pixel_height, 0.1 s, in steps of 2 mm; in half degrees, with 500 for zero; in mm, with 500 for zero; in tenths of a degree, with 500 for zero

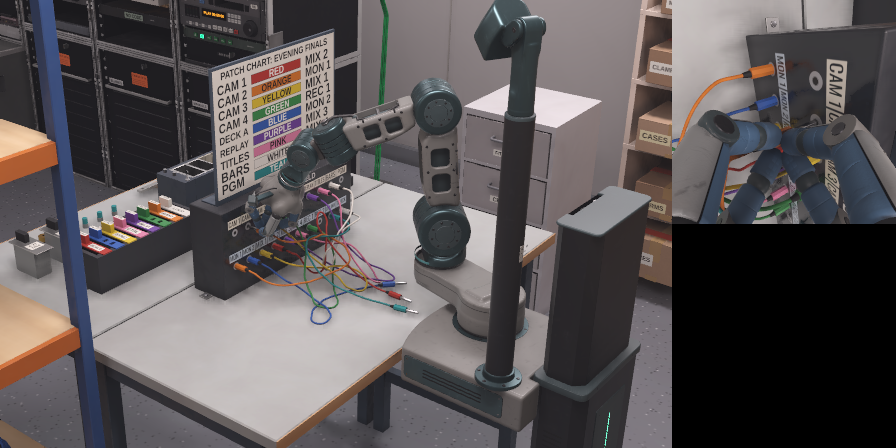R -159 988 2076, -39 84 37, 6 -38 92, 7, tips 0 -16 156, 10 0 154, 0 10 154, -14 0 155. Base. Camera 2016, 0 43 90, 100 0 0

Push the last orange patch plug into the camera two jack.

R263223514500500500493t500507497i493500496m500492496r511500494 B500500500
